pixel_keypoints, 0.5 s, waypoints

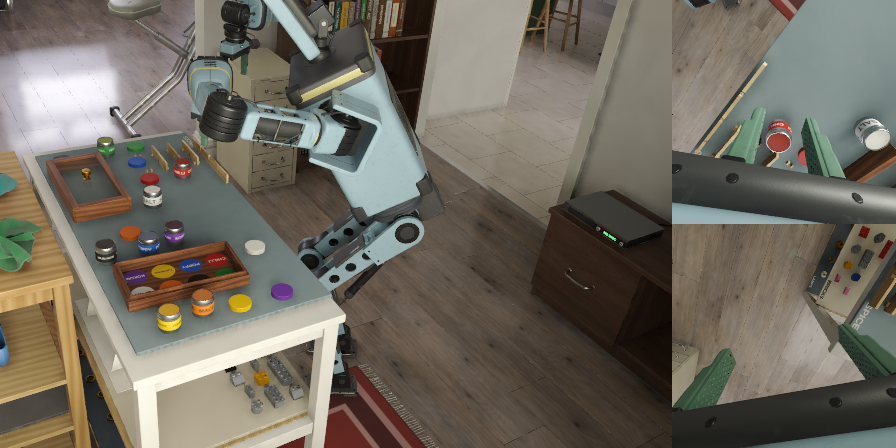R -333 -485 2336, -9 84 53, -40 46 -79, 110. L -359 -244 2031, -9 84 53, -51 42 -75, 40. Base. Camera 1072, 9 -84 -53

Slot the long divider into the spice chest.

R421219556434264549405275560 L377327569368384571386379562 B500500500
